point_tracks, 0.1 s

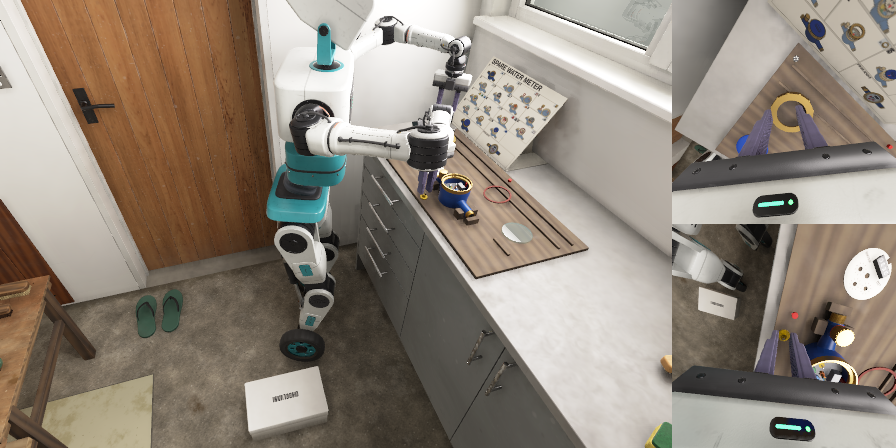R 292 -116 1268, -1 74 67, 92 -25 30, 20. L 422 -420 1505, -2 74 67, 92 28 -28, 44. Base. Camera 1719, 2 -74 -67
0: (430.5, 156.5, 1.187)
1: (418.7, 189.2, 1.262)
2: (429.1, 186.4, 1.274)
10: (449.8, 85.2, 1.424)
11: (451.3, 117.0, 1.496)
12: (434.9, 113.6, 1.514)
base: (0.000, 0.000, 0.000)

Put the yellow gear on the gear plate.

0: (429.9, 158.5, 1.191)
1: (418.3, 190.9, 1.266)
2: (428.7, 188.1, 1.278)
10: (449.8, 85.3, 1.425)
11: (451.2, 117.0, 1.497)
12: (434.9, 113.7, 1.515)
base: (0.000, 0.000, -0.001)
